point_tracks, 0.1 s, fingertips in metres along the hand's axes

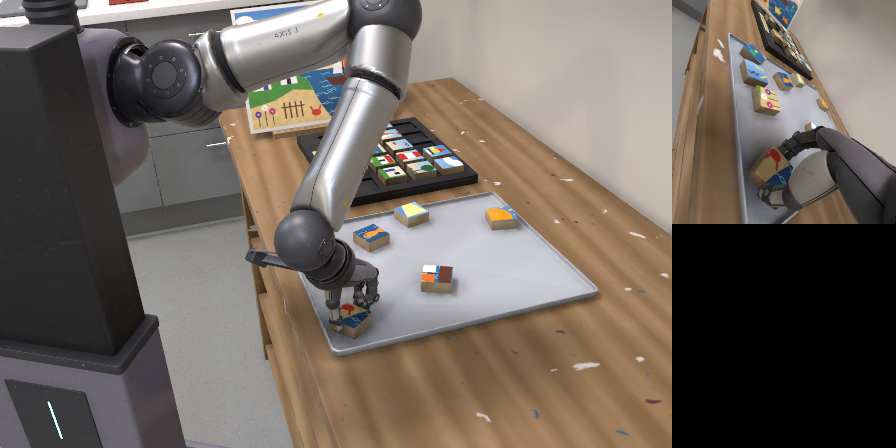R 20 124 944, 5 86 51, 59 -44 68, 41, tips 12 13 104, 20 66 105, 6 66 105, -8 34 55. Base. Camera 610, -5 -86 -51
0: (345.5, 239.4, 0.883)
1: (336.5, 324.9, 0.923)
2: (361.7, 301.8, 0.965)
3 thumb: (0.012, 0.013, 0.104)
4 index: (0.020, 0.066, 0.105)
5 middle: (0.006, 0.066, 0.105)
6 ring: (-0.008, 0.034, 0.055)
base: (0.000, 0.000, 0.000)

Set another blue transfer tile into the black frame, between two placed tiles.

0: (345.0, 230.7, 0.876)
1: (339.8, 313.7, 0.922)
2: (357.7, 297.5, 0.952)
3 thumb: (0.016, 0.054, 0.088)
4 index: (0.018, 0.045, 0.100)
5 middle: (0.005, 0.046, 0.098)
6 ring: (-0.008, 0.034, 0.052)
